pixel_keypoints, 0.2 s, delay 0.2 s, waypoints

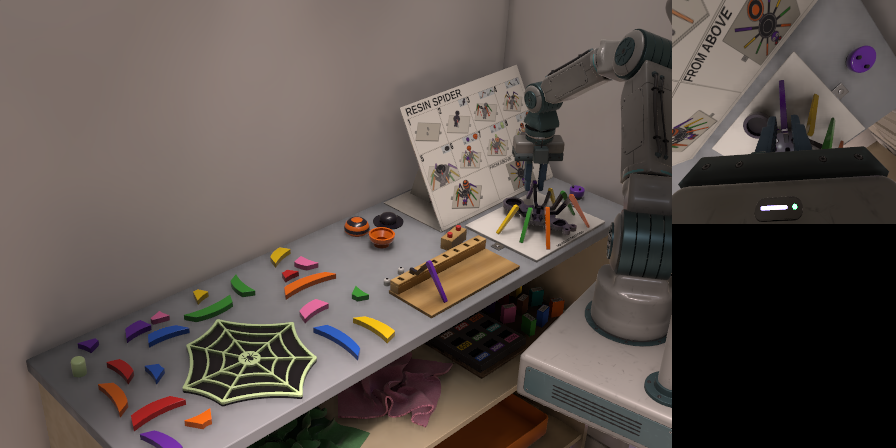R 469 -93 2249, 1 87 50, 100 0 -1, 20. Base. Camera 1108, 0 -87 -50

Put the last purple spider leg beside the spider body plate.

R701358493687427493704427493 B500500500
